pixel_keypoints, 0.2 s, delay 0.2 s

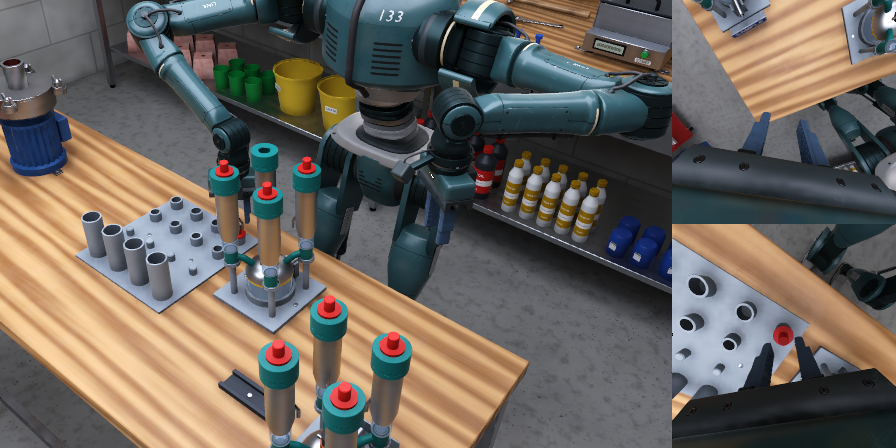R -220 -15 1443, -3 79 61, 99 -5 12, 31. L 165 7 1055, -4 79 61, -27 -60 76, 38. Base. Camera 949, 4 -79 -61

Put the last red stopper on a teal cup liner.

R399438513391504512413503513
